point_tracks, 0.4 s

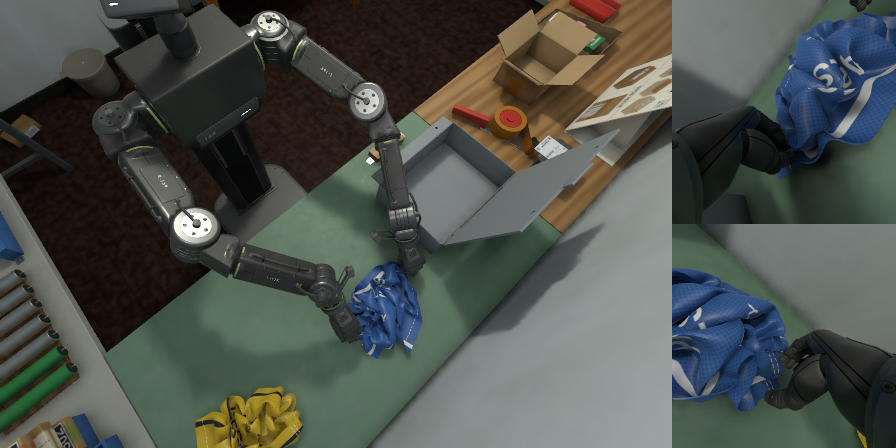R 35 268 867, 1 37 93, 57 76 -31, 41, tips 13 13 104, 17 67 106, 4 66 106, -10 66 102, -23 68 92. L 203 132 949, 1 37 93, -43 -83 34, 1, tips 13 -32 104, 18 -46 105, 3 -45 105, -11 -40 102, -24 -41 92. Base. Camera 951, -1 -35 -94
0: (349.0, 317.2, 0.755)
1: (341.4, 311.6, 0.876)
2: (354.4, 331.0, 0.857)
3: (0.013, 0.013, 0.104)
4: (0.017, 0.067, 0.106)
5: (0.004, 0.066, 0.106)
6: (-0.010, 0.066, 0.102)
7: (-0.023, 0.068, 0.092)
10: (411.5, 256.3, 0.838)
11: (401.3, 264.3, 0.953)
12: (404.8, 270.4, 0.946)
13: (0.013, -0.032, 0.104)
14: (0.018, -0.046, 0.105)
15: (0.003, -0.045, 0.105)
16: (-0.011, -0.040, 0.102)
17: (-0.024, -0.041, 0.092)
base: (0.000, 0.000, 0.000)

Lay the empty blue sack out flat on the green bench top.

0: (349.0, 317.2, 0.753)
1: (341.1, 311.6, 0.875)
2: (354.8, 330.8, 0.856)
3: (0.013, 0.012, 0.104)
6: (-0.010, 0.067, 0.102)
7: (-0.023, 0.069, 0.092)
10: (411.5, 256.3, 0.838)
11: (401.4, 264.4, 0.953)
12: (404.8, 270.3, 0.946)
13: (0.014, -0.041, 0.101)
14: (0.017, -0.040, 0.103)
15: (0.003, -0.043, 0.104)
